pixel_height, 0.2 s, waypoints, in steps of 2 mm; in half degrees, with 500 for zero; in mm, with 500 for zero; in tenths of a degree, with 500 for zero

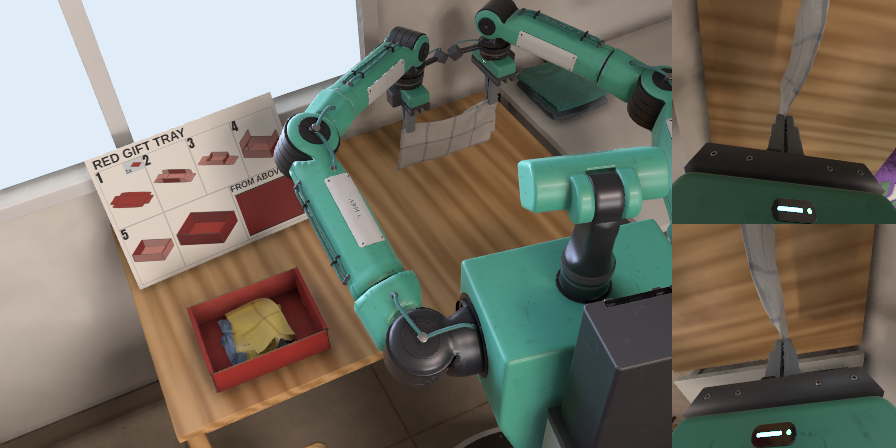R 253 1116 1429, 0 100 0, -39 0 92, 2. L 60 1114 1347, 0 100 1, 41 1 -91, 2. Base. Camera 2040, -7 72 69, 100 9 0

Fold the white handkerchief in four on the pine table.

R482103463500500500498 L398132464499500500498 B500500500
